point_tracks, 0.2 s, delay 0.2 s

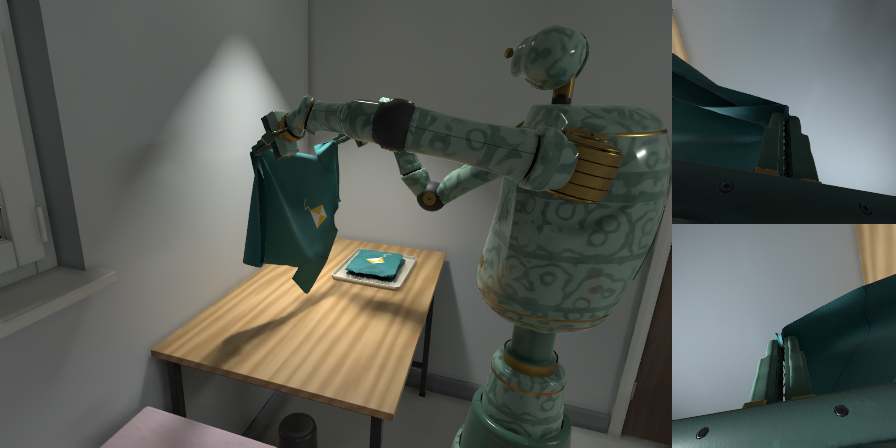R 7 -280 1418, -73 29 62, 42 90 8, 4. L -207 -197 1124, -71 27 65, -35 -94 1, 3. Base. Camera 704, 2 -95 -30
0: (364.7, 123.6, 1.343)
1: (335.4, 135.8, 1.417)
2: (338.5, 142.5, 1.419)
10: (285.6, 130.0, 1.046)
11: (255.4, 144.8, 1.124)
12: (258.4, 153.0, 1.124)
base: (0.000, 0.000, 0.000)

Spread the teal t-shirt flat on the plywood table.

0: (360.3, 121.8, 1.343)
1: (330.5, 134.0, 1.414)
2: (333.9, 141.2, 1.416)
10: (279.3, 134.2, 1.031)
11: (252.9, 149.0, 1.118)
12: (255.3, 156.3, 1.117)
